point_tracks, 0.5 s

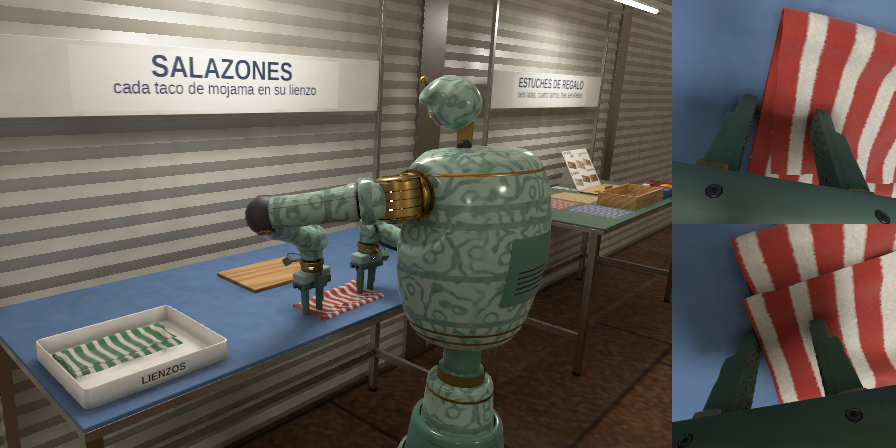R 94 208 1808, -6 98 21, -69 11 -72, 40. L -68 246 1638, 1 96 28, 68 -21 71, 43. Base. Camera 643, 2 -97 -24
0: (366.8, 251.4, 1.784)
1: (370.1, 285.5, 1.830)
2: (358.0, 289.0, 1.787)
10: (311.0, 268.4, 1.605)
11: (319.2, 303.6, 1.660)
12: (304.0, 310.3, 1.616)
base: (0.000, 0.000, 0.000)

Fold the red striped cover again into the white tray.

0: (366.4, 252.5, 1.783)
1: (368.2, 287.2, 1.823)
2: (358.9, 289.8, 1.790)
10: (311.4, 269.4, 1.607)
11: (317.9, 305.3, 1.656)
12: (306.7, 310.3, 1.624)
